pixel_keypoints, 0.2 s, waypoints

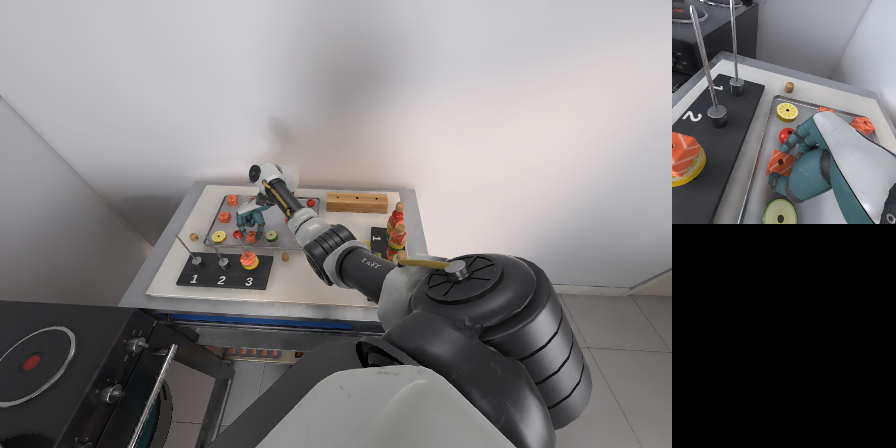R -270 33 806, -8 88 47, -97 -17 15, 15, tips 15 26 124, 15 68 125, 6 44 71, -10 40 63, -21 39 57. Base. Head -43 50. Camera 689, 0 -63 -77

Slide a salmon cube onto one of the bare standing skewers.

R412462500418514501412514499t500505499i501495499m500500498r500500498l500500498 B500500500
